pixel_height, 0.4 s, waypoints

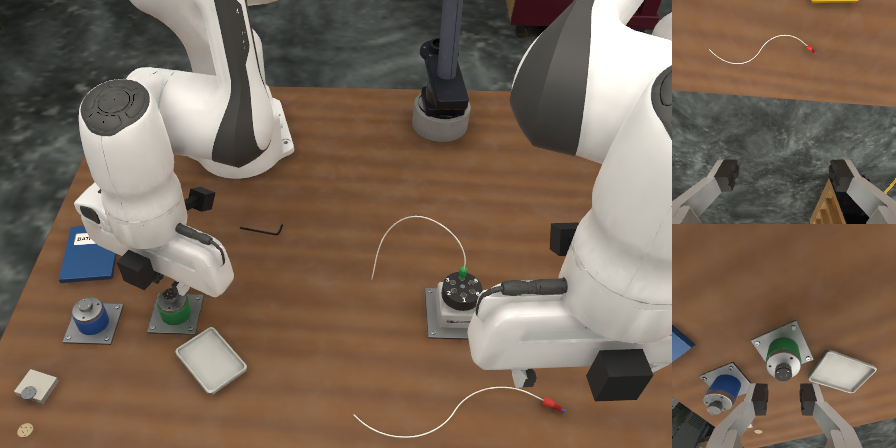R -222 678 535, 0 100 0, 89 0 -46, 28. L 207 496 292, 0 100 0, 100 0 4, 80. Camera 755, 0 73 68, 100 0 0

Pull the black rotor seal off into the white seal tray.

R167289057 L578370259
